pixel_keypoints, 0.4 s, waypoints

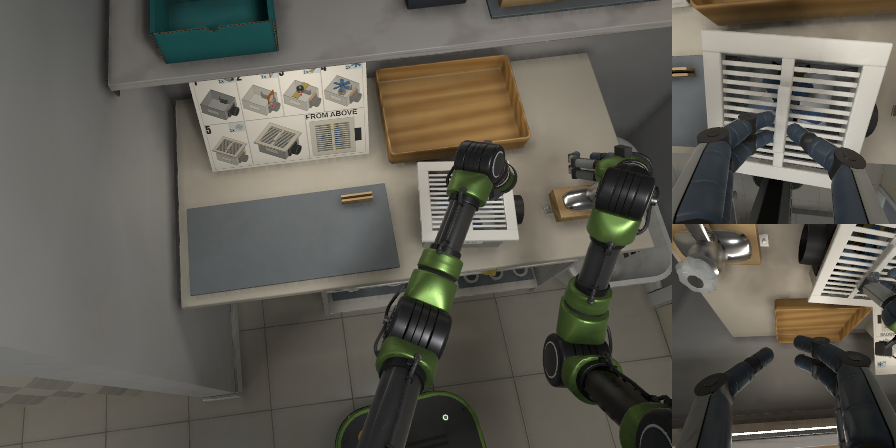R 510 -132 1078, -12 -30 95, -98 21 -6, 22, tips 0 -20 145, 12 19 146, -12 19 146. L 317 -69 1221, -10 21 97, 99 2 10, 13, tips 0 12 143, 12 -19 146, -12 -19 147. Base. Camera 2099, -1 -34 -94

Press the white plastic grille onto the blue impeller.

R785420500758399500737406500t500500500i500500500m500500500 L643465451645463459606463457t500534502i500473500m500473500 B500500500
